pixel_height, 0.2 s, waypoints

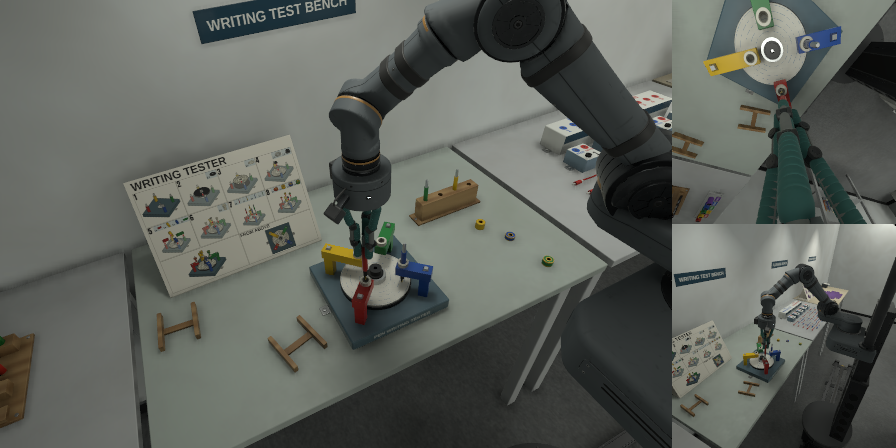R 18 572 566, 0 100 0, 99 0 17, 11. Base. Camera 786, -4 66 75, 100 7 0

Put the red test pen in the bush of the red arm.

R364253202501500501497 B500500500
